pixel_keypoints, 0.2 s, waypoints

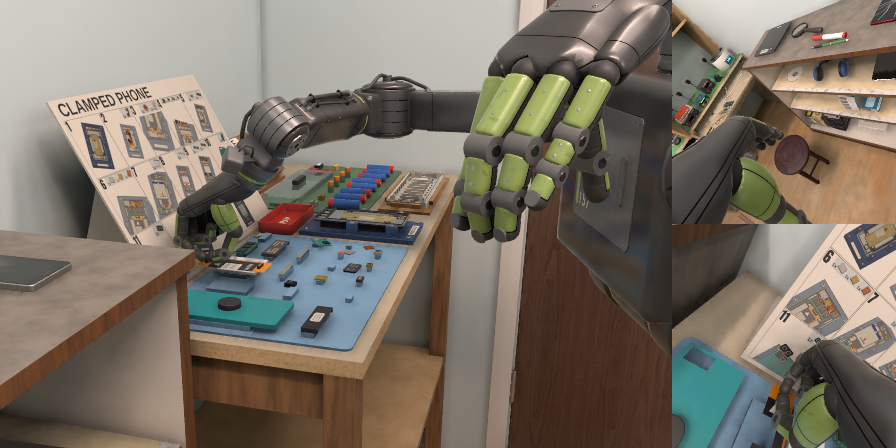R -182 55 1017, -1 96 27, -95 -10 29, 0, tips 18 37 107, 19 52 108, 7 44 68, -10 40 61, -21 40 55. L 124 -16 441, -1 96 29, 81 -16 56, 96, tips 15 12 123, 21 -106 124, 4 -106 125, -13 -107 122, -28 -104 102. Base. Camera 388, 1 -96 -29

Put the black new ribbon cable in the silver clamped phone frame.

R387402526396525525384522525t500505497i501496498m500500498r500501498l500499499 L720154500757441500634481500 B500500500
